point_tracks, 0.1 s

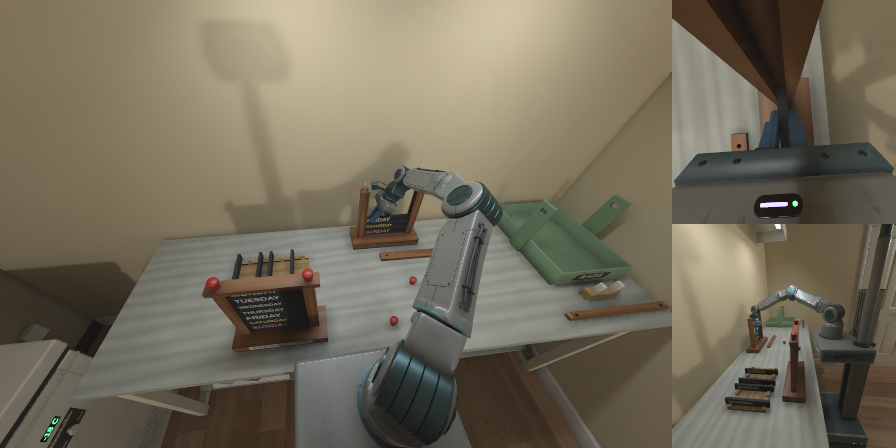R 155 -23 964, -47 66 59, -10 -70 70, 11. Base. Camera 800, 0 -71 -71
0: (387.8, 197.3, 0.894)
1: (371.7, 220.1, 0.953)
2: (370.1, 215.1, 0.975)
base: (0.000, 0.000, 0.000)

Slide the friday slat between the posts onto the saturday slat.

0: (387.8, 197.3, 0.894)
1: (372.4, 222.2, 0.944)
2: (369.5, 213.1, 0.984)
